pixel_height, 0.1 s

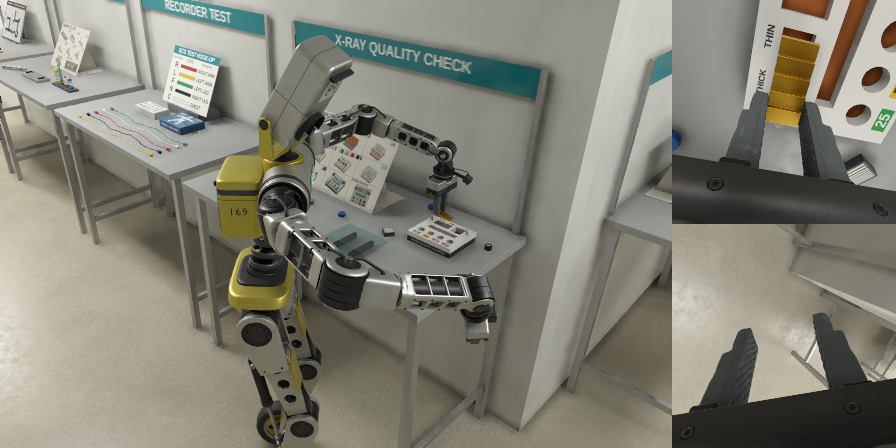R 323 859 1028, 18 85 49, 1 -50 86, 45. L 353 896 1690, 0 100 0, -70 0 -71, 26. Base. Camera 984, 0 49 87, 100 0 0

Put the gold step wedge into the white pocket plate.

R473328126 L438212076502500493475 B500500500
